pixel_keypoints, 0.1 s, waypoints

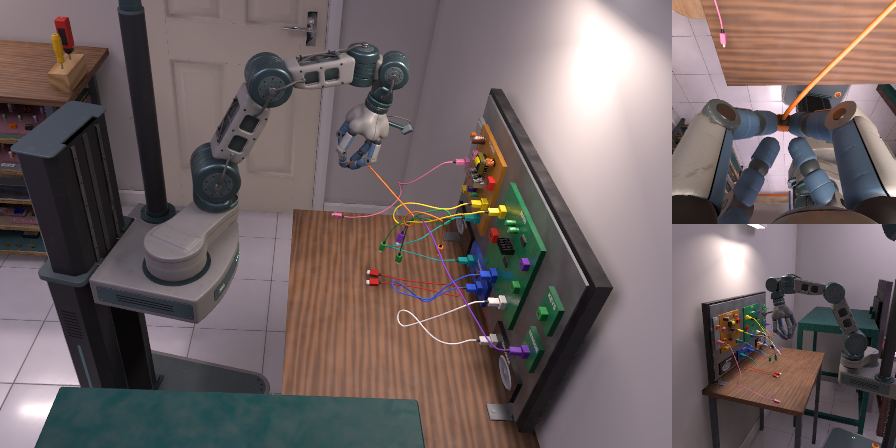R 34 -163 1436, -37 71 60, -66 25 -71, 19, tips 0 -19 156, 17 0 156, 0 20 157, -19 0 158. Base. Camera 1068, 9 -78 -62

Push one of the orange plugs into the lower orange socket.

R531341503514398499508400506t500526485i459499466m500500501r499500500 B500500500
